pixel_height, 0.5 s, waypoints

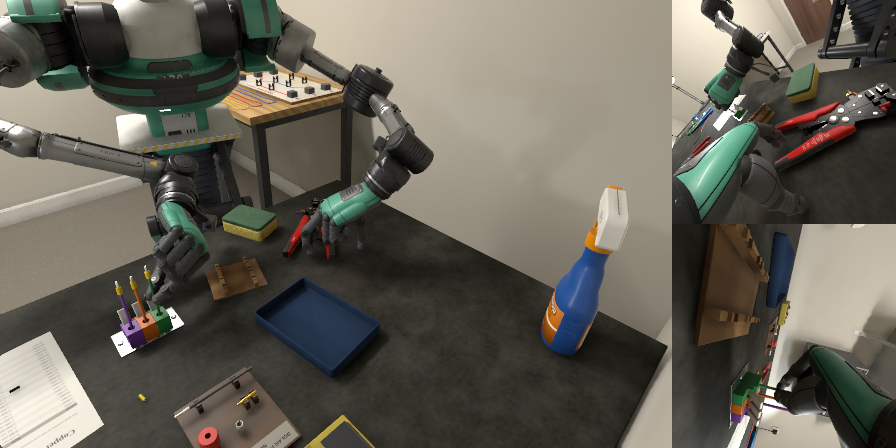R -255 390 421, -40 43 -81, 87 -12 -49, 0, tips 15 40 125, 16 53 126, 7 45 63, -10 43 56, -22 42 51. L 1 439 607, -8 100 -3, 98 8 17, 83, tips 15 2 125, 24 -96 125, 6 -96 125, -10 -40 66, -21 -39 60. Base. Camera 457, 0 54 84, 100 0 0

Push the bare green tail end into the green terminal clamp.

R143254136t504515494i503485494m500500500r500500500l500500500 L335244017500500500499t500500499i500500500m500500500r500500500l501500500 B500500500
